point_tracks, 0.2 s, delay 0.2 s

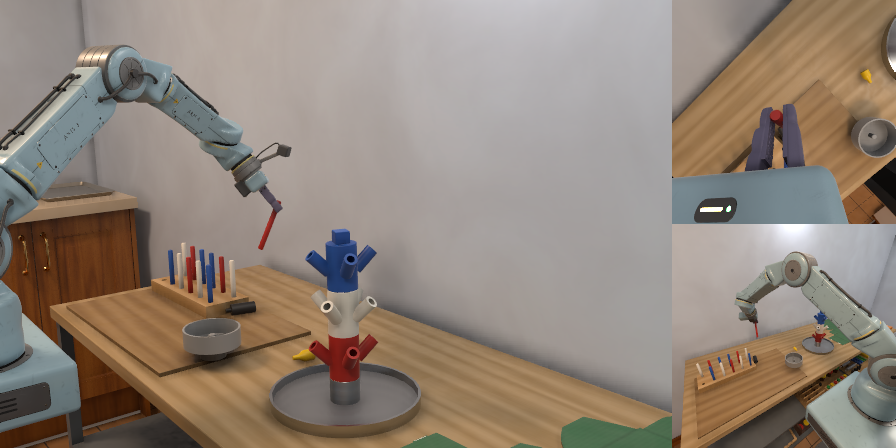R -130 -38 1571, 62 78 9, 6 7 -100, 10. Base. Camera 521, -3 -98 -20
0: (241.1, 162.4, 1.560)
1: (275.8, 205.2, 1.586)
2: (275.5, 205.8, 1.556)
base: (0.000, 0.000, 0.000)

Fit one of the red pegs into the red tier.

0: (281.9, 168.5, 1.500)
1: (312.4, 217.3, 1.505)
2: (311.6, 217.0, 1.485)
